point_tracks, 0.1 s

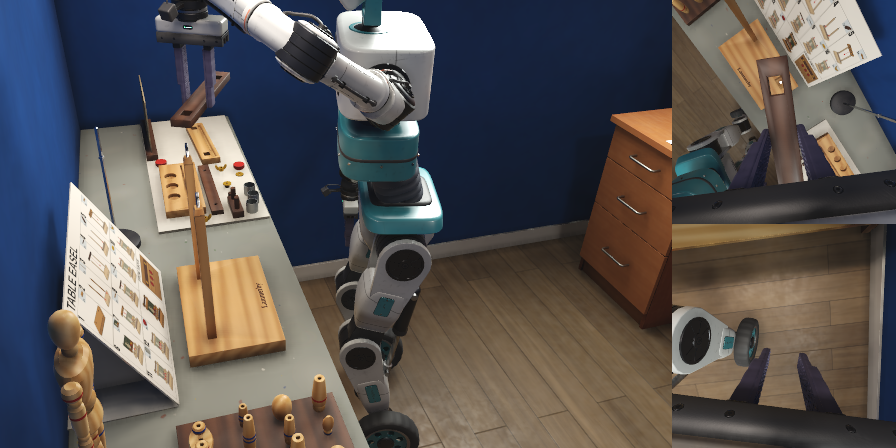R 43 50 2231, -2 84 54, -4 -54 84, 42. L -278 -252 1313, -3 84 54, -99 -10 10, 39. Base. Camera 1728, 3 -84 -54
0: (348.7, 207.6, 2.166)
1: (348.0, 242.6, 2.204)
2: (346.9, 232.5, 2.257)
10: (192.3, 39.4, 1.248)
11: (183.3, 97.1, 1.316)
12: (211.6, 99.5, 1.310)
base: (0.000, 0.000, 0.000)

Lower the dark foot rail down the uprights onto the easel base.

10: (192.3, 39.1, 1.248)
11: (185.7, 97.1, 1.315)
12: (209.3, 99.1, 1.310)
base: (0.000, 0.000, 0.107)
